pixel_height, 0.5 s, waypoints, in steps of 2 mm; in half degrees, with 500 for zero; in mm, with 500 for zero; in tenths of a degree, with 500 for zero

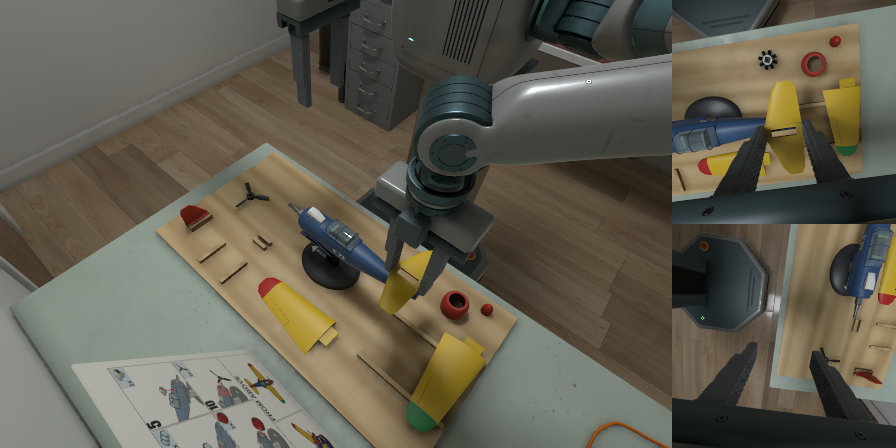R -18 381 593, 0 100 0, -67 0 -74, 70. L 114 479 287, 0 100 0, 74 0 -67, 47. Base. Camera 1427, 2 79 62, 100 -2 0

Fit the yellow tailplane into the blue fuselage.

R320087523500501500500 L406273471500501500490 B500500500
